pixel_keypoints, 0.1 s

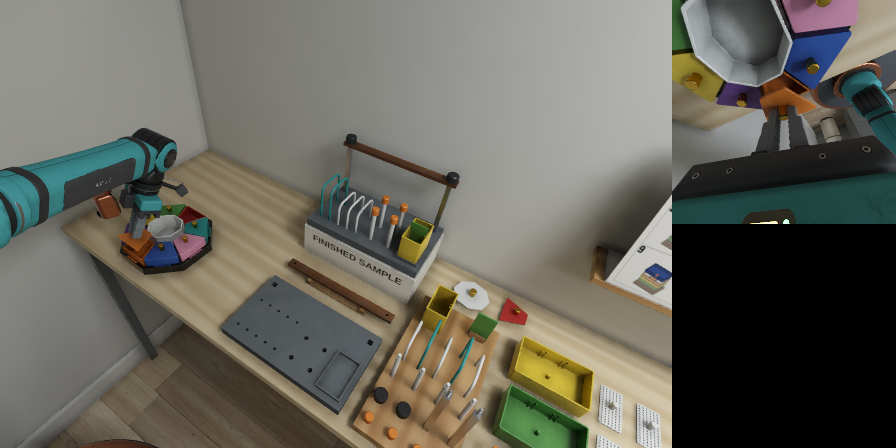R -509 18 905, -39 84 38, 66 55 -52, 12. Base. Camera 764, 7 -73 -68

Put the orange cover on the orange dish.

R310453508300510504303517511
